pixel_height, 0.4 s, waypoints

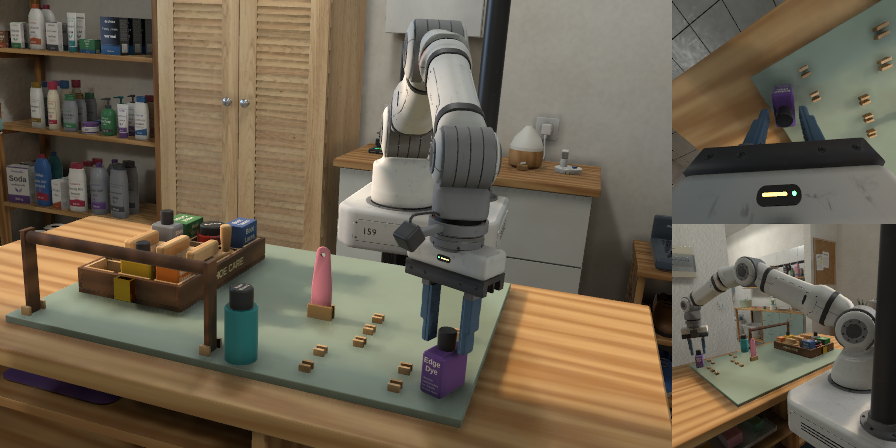R 154 356 774, 0 100 0, -73 0 69, 42. Base. Camera 440, 1 27 96, 100 -5 0

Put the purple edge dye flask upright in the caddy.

R446336083500500500475 B500500500
